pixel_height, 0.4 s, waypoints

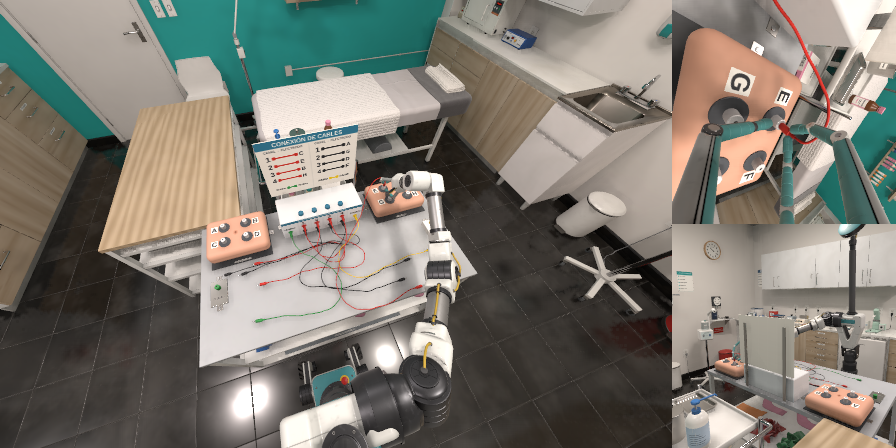R 252 851 798, -19 75 64, -12 -66 74, 24, tips 0 -27 199, 10 12 202, -8 11 200. Base. Camera 974, 0 84 55, 100 0 0

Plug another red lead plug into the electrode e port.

R384184117498500499498i500499500m499499500 B500500500
